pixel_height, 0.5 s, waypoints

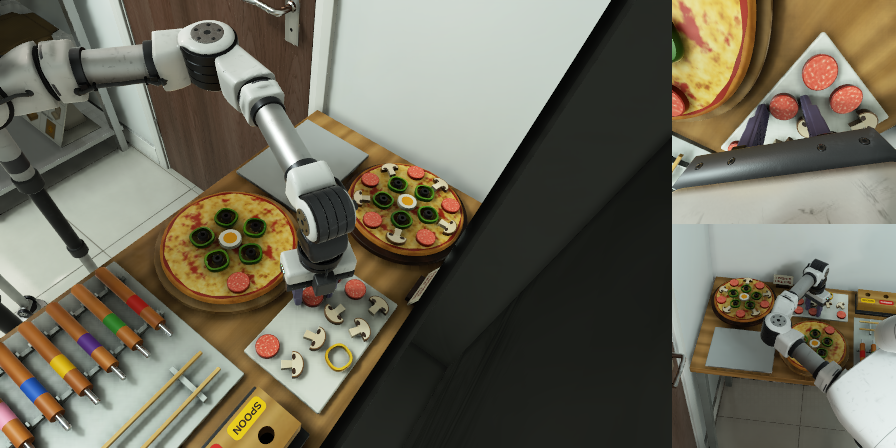R 32 651 347, -1 100 0, 95 1 32, 46. Base. Camera 674, 9 79 61, 99 -11 0

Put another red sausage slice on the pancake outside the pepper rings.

R312293022500500500491 B500500500
